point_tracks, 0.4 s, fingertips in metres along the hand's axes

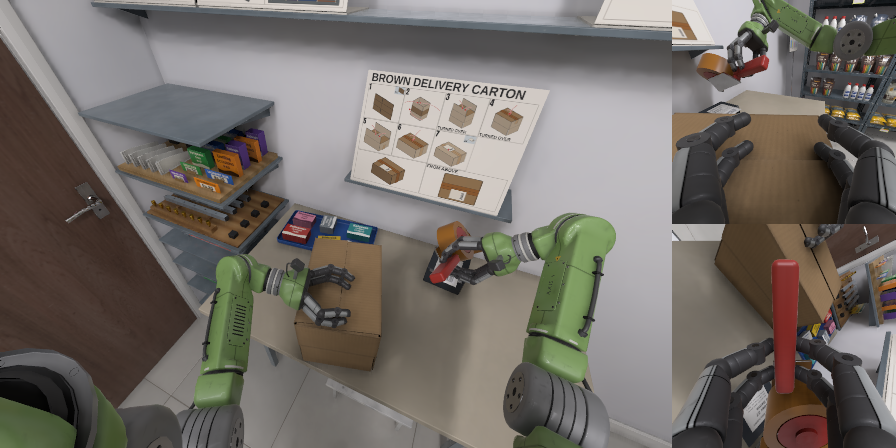R 285 98 676, -66 31 68, -42 -91 0, 15, tips 18 -15 145, 18 17 146, -18 16 146, -18 -16 146. L 21 172 627, 97 24 5, -13 67 -73, 74, tips 19 45 146, 18 -45 147, -18 -45 147, -18 45 147. Base. Camera 786, 0 -73 -68
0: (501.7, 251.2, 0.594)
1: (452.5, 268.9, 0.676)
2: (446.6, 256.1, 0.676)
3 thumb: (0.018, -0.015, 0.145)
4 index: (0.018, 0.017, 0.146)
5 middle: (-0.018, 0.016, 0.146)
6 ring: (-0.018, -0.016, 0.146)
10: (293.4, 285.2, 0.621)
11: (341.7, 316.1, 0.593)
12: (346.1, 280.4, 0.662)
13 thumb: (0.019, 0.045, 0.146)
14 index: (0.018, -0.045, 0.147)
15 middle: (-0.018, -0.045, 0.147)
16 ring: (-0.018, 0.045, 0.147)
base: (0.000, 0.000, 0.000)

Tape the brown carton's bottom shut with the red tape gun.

0: (465.6, 223.6, 0.600)
1: (412.4, 236.6, 0.657)
2: (410.8, 228.1, 0.658)
3 thumb: (0.018, 0.010, 0.133)
4 index: (0.018, -0.019, 0.126)
5 middle: (-0.018, -0.018, 0.127)
6 ring: (-0.018, 0.019, 0.126)
10: (293.4, 286.5, 0.625)
11: (341.2, 317.7, 0.597)
12: (345.8, 282.0, 0.666)
13 thumb: (0.019, 0.046, 0.146)
14 index: (0.018, -0.045, 0.146)
15 middle: (-0.018, -0.051, 0.146)
16 ring: (-0.018, 0.047, 0.147)
base: (0.000, 0.000, 0.001)
